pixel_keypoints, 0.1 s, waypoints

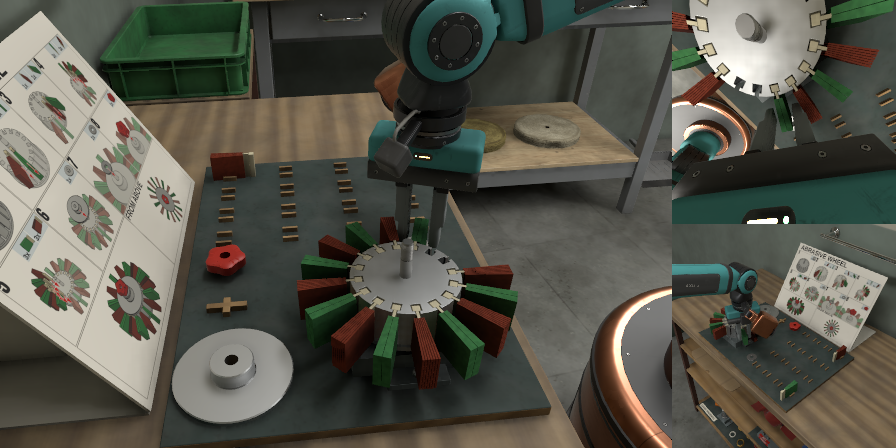R 93 9 627, 1 82 57, -96 -15 24, 22. Camera 441, -1 -82 -57

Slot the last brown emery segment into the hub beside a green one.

R592329474
